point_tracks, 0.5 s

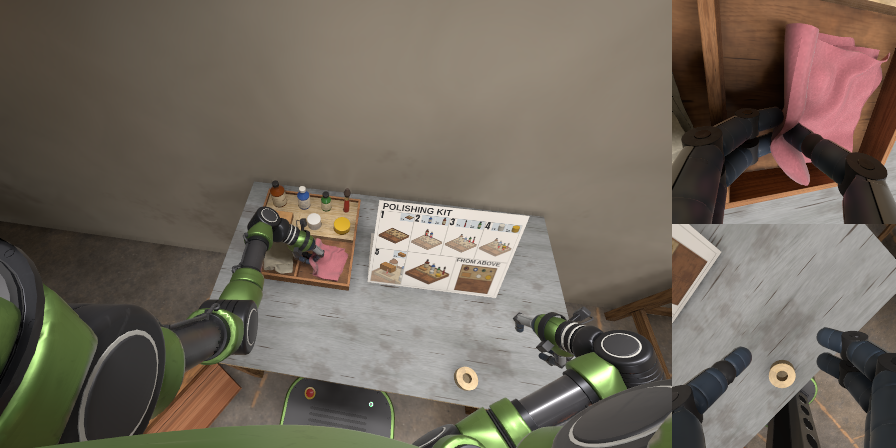R 469 276 720, 17 44 88, 61 65 -45, 53, tips 0 -36 146, 12 35 147, -12 35 147. L -77 117 1023, 28 54 80, 95 -3 -31, 0, tips 0 8 143, 12 -9 145, -12 -9 145. Base. Camera 977, 0 -53 -85
0: (556.5, 333.1, 0.614)
1: (519.2, 327.0, 0.736)
2: (547.1, 352.5, 0.704)
3: (0.000, -0.036, 0.146)
4: (0.012, 0.035, 0.147)
5: (-0.012, 0.035, 0.147)
10: (298.8, 240.1, 0.928)
11: (314.8, 257.8, 1.020)
12: (309.3, 257.7, 1.027)
13: (0.000, 0.008, 0.143)
14: (0.012, -0.009, 0.145)
15: (-0.012, -0.009, 0.145)
base: (0.000, 0.000, 0.000)

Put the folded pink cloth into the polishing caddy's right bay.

0: (556.8, 333.2, 0.614)
1: (519.3, 327.1, 0.736)
2: (547.2, 352.6, 0.704)
10: (300.4, 237.7, 0.913)
11: (314.2, 256.2, 1.010)
12: (301.1, 255.0, 1.017)
13: (0.000, 0.021, 0.146)
14: (0.012, -0.021, 0.147)
15: (-0.012, -0.021, 0.147)
